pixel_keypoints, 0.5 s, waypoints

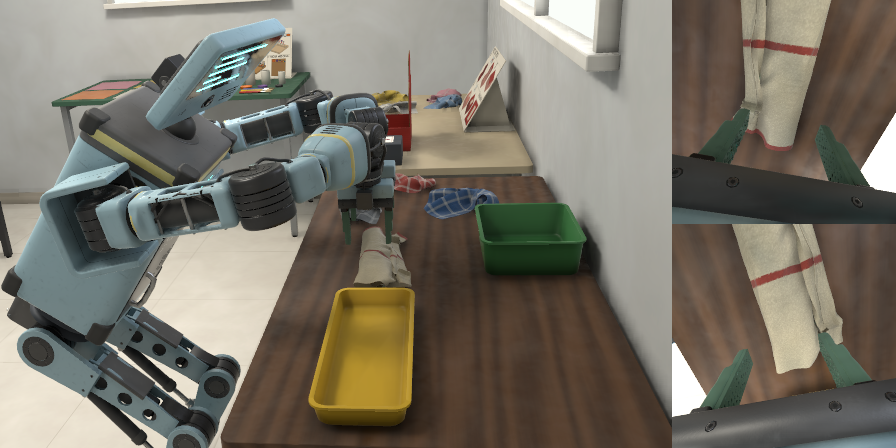R 67 28 1481, 7 93 36, 99 -2 -13, 73. L 82 -22 1616, 7 93 36, -99 2 13, 73. Base. Camera 645, -6 -93 -35

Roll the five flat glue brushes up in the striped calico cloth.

R527469511511551509555546511 L529441502515518500555512501 B500500500
